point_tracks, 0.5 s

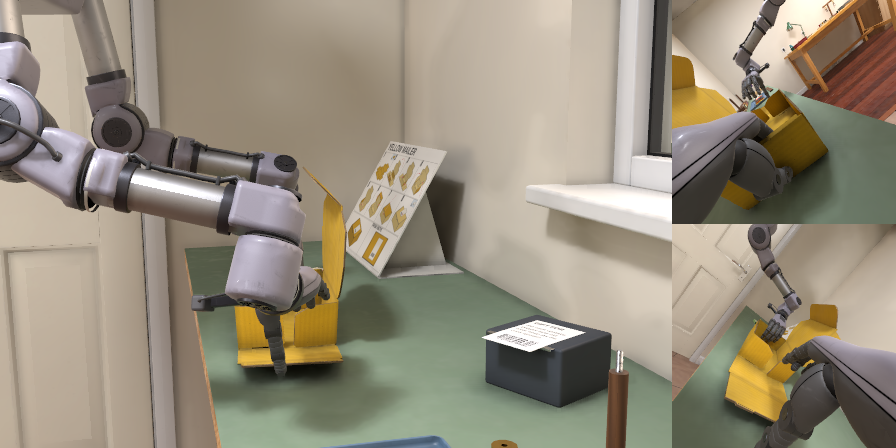R -69 147 1052, 10 79 60, 4 -61 79, 96, tips 15 -12 123, 26 106 124, 5 106 126, -16 106 122, -40 101 104. L -114 134 1420, 4 100 -9, -8 9 99, 3, tips 14 -43 121, 22 -61 125, 5 -61 125, -12 -62 122, -32 -64 109. Base. Camera 1180, -1 -99 -16
0: (270.1, 264.6, 0.980)
1: (279.5, 365.2, 1.006)
2: (287.6, 303.1, 1.098)
3: (0.015, -0.012, 0.123)
4: (0.026, 0.106, 0.124)
5: (0.005, 0.106, 0.126)
6: (-0.016, 0.106, 0.122)
7: (-0.040, 0.101, 0.104)
10: (269.9, 230.7, 1.430)
11: (272.2, 296.7, 1.431)
12: (272.1, 296.7, 1.409)
13: (0.014, -0.043, 0.121)
14: (0.022, -0.061, 0.125)
15: (0.005, -0.061, 0.125)
16: (-0.012, -0.062, 0.122)
17: (-0.032, -0.064, 0.109)
base: (0.000, 0.000, 0.000)

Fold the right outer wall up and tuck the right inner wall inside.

0: (272.4, 272.0, 0.977)
1: (281.4, 365.0, 1.014)
2: (287.3, 315.7, 1.086)
3: (0.015, 0.003, 0.125)
4: (0.024, 0.089, 0.126)
5: (0.005, 0.085, 0.126)
6: (-0.014, 0.087, 0.122)
7: (-0.036, 0.085, 0.110)
10: (268.9, 232.7, 1.431)
11: (270.9, 298.6, 1.430)
12: (270.9, 298.7, 1.411)
13: (0.021, -0.073, 0.104)
14: (0.020, -0.040, 0.117)
15: (0.005, -0.052, 0.122)
16: (-0.012, -0.058, 0.121)
17: (-0.032, -0.062, 0.109)
